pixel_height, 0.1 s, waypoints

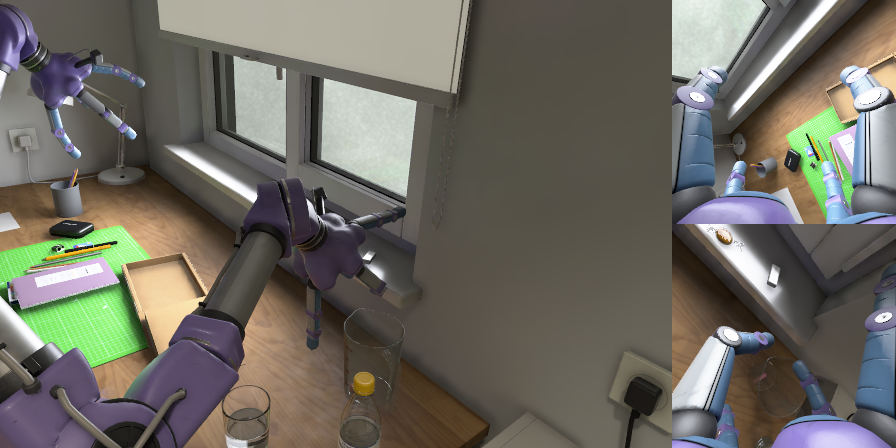R 67 483 812, 49 71 50, 69 3 -72, 46, tips 0 -33 179, 145 0 158, 0 33 179, -144 0 159. L -522 286 1175, 40 73 56, 71 14 -69, 195, tips 0 110 179, 110 0 179, 0 -110 179, -110 0 179. Camera 523, 2 42 91, 100 -4 0

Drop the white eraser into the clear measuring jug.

R359267046507492495499t500499500i502500498m500500500r498500498 L106115237500500500500
